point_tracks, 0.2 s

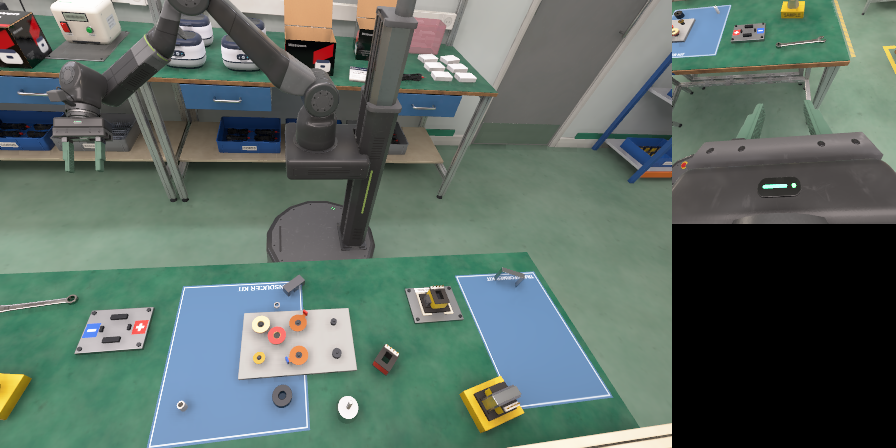R -632 -143 790, 8 100 -6, -98 6 -19, 56. Base. Camera 687, 10 -66 -74
0: (82.6, 119.7, 0.797)
1: (100.8, 165.8, 0.797)
2: (66.8, 166.7, 0.783)
base: (0.000, 0.000, 0.000)

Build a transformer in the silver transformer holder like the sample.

0: (96.2, 124.2, 0.782)
1: (118.7, 170.2, 0.785)
2: (82.4, 172.7, 0.767)
